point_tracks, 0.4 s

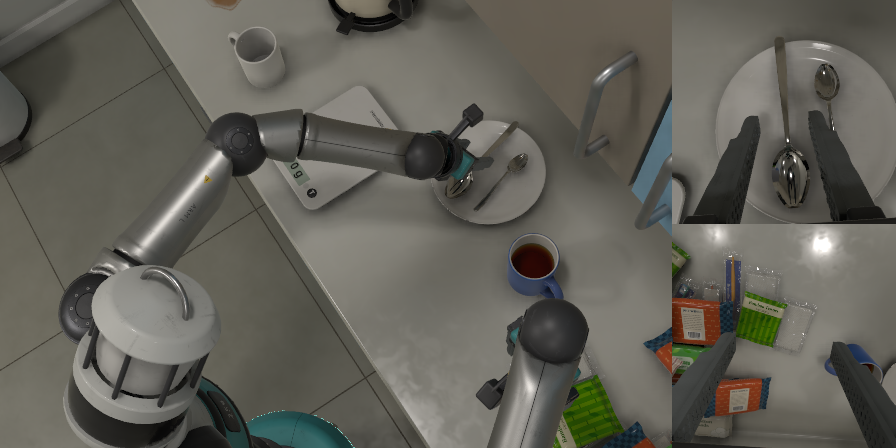R 254 195 1115, 13 37 92, -53 -76 38, 80. L 236 -120 1487, 49 -9 87, 71 61 -34, 41. Camera 1434, -13 -37 -92
0: (543.4, 354.8, 1.004)
1: (559.7, 409.5, 1.096)
2: (511.5, 344.3, 1.134)
10: (447.5, 153.8, 1.383)
11: (488.2, 162.8, 1.477)
12: (460.7, 142.0, 1.498)

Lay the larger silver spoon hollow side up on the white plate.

0: (543.4, 354.8, 1.004)
1: (559.6, 409.5, 1.096)
2: (511.5, 344.3, 1.134)
10: (431.3, 150.9, 1.342)
11: (481.2, 166.3, 1.430)
12: (438.9, 134.1, 1.462)
